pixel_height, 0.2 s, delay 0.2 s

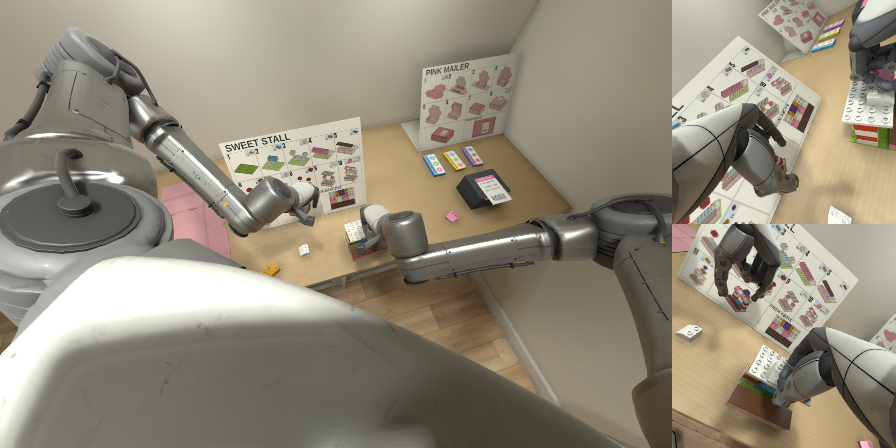R 93 610 302, 0 100 -1, -25 0 97, 0, tips 19 44 122, 20 56 123, 7 47 78, -11 44 69. L -80 600 368, 0 100 -1, -39 -1 -92, 30, tips 13 -19 134, 16 -83 136, 7 -47 80, -11 -44 71. Base. Head 24 61. Camera 722, 0 88 48, 100 0 0

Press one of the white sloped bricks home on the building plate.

R366235095500500500500t500502499i500499499m500500496r500500496 L309212122500500500501t500500500i500500499m500500500r500500500 B500500500 E500500
